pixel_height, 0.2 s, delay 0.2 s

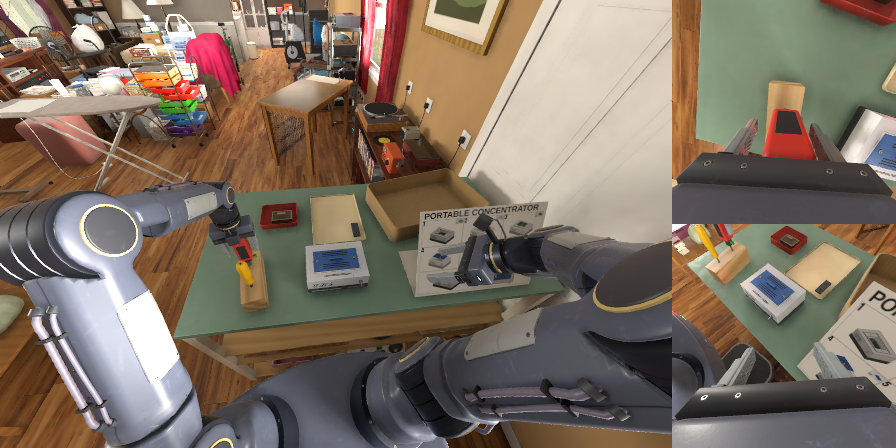R 260 482 306, -54 76 35, 55 0 83, 84. L -295 581 422, -1 100 0, 94 1 33, 74. Base. Camera 736, 0 74 68, 100 0 0

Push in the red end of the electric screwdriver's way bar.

R438263254 L237241195
